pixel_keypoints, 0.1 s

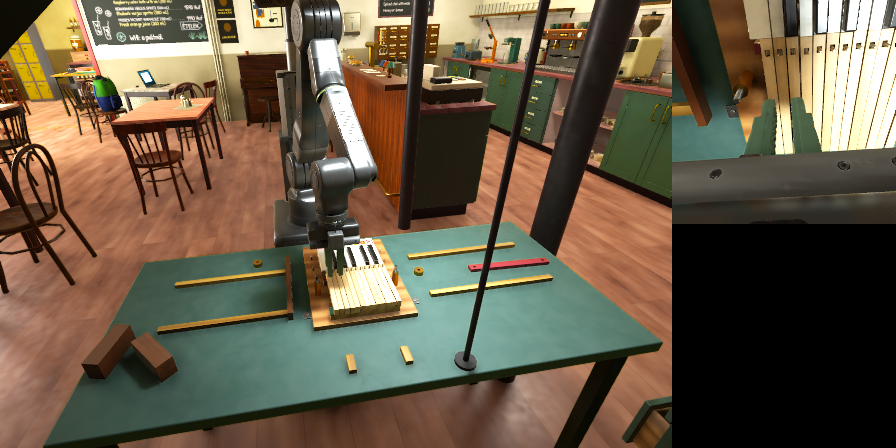R -2 107 810, 4 91 42, 98 -11 13, 13. Base. Camera 1323, -3 -87 -49

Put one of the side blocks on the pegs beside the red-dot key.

R476496466464571464494565475
